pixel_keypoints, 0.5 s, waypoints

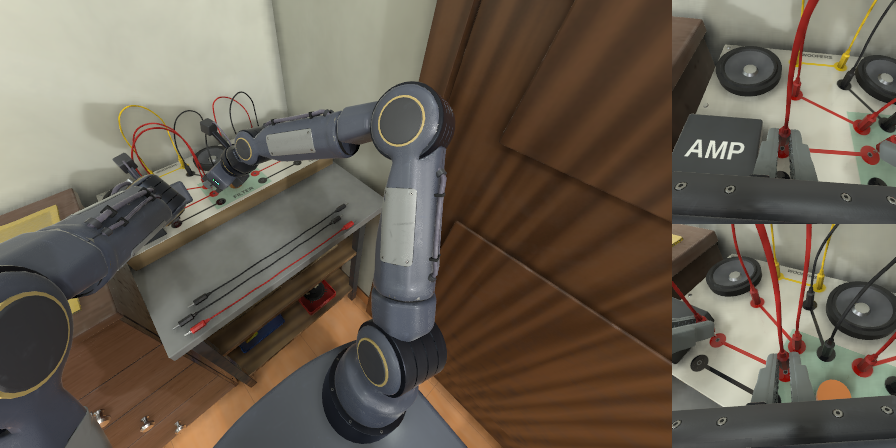R -317 -108 678, -73 22 65, 32 -73 60, 11. L -407 -46 628, -51 -4 86, 75 -51 42, 11. Base. Camera 547, 0 -63 -77

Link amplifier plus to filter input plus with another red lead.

R398411504373440508379432499 L325469503333468499323473506 B500500500
